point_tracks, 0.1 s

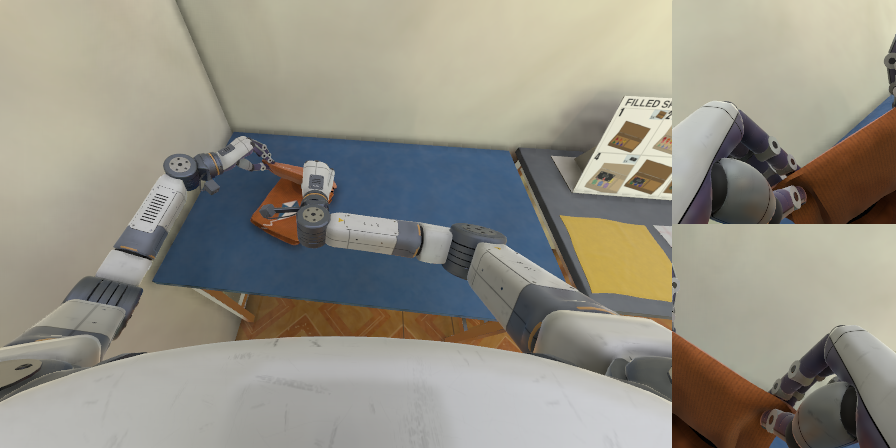R -69 -133 664, -10 -18 98, 12 -98 -17, 2, tips 17 34 125, 21 52 126, 7 52 127, -13 47 121, -28 49 109. L -200 -185 698, 59 10 80, -49 83 25, 1, tips 16 -34 124, 22 -51 126, 2 -50 126, -13 -47 122, -28 -49 109. Base. Head 0 57. Camera 663, 0 -54 -84
0: (310.3, 175.0, 0.547)
1: (310.1, 179.9, 0.666)
2: (310.9, 171.9, 0.662)
3: (0.017, 0.034, 0.125)
4: (0.021, 0.052, 0.126)
5: (0.007, 0.052, 0.127)
6: (-0.013, 0.047, 0.121)
7: (-0.028, 0.049, 0.109)
10: (229.6, 146.3, 0.602)
11: (266.3, 164.1, 0.701)
12: (269.3, 157.7, 0.695)
13: (0.016, -0.034, 0.124)
14: (0.022, -0.051, 0.126)
15: (0.002, -0.050, 0.126)
16: (-0.013, -0.047, 0.122)
17: (-0.028, -0.049, 0.109)
base: (0.000, 0.000, 0.000)
head: (0.001, 0.998)

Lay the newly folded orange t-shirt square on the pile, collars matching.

0: (308.7, 180.3, 0.548)
1: (308.8, 183.8, 0.668)
2: (309.5, 176.6, 0.664)
3: (0.019, 0.068, 0.109)
4: (0.019, 0.030, 0.116)
5: (0.005, 0.039, 0.120)
6: (-0.012, 0.047, 0.122)
7: (-0.028, 0.050, 0.109)
10: (227.9, 151.2, 0.603)
11: (264.9, 168.0, 0.702)
12: (267.7, 162.0, 0.697)
13: (0.019, -0.067, 0.109)
14: (0.019, -0.030, 0.116)
15: (0.005, -0.038, 0.120)
